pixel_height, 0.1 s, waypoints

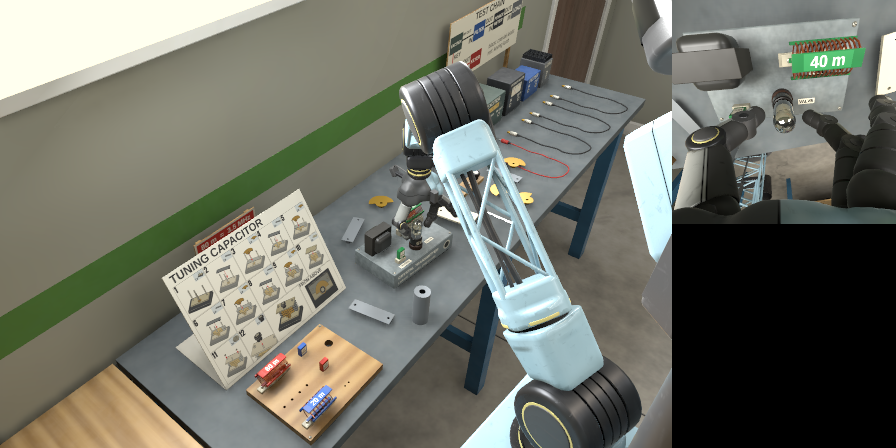R 193 969 1190, 4 100 3, 81 -5 59, 50, tips 0 -38 176, 30 112 167, 0 36 178, -30 113 166. Base. Camera 1095, -2 63 78, 100 3 0

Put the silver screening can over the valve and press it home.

R417219149499500501513t500492500i500509493m500507500r500509493 B500500500
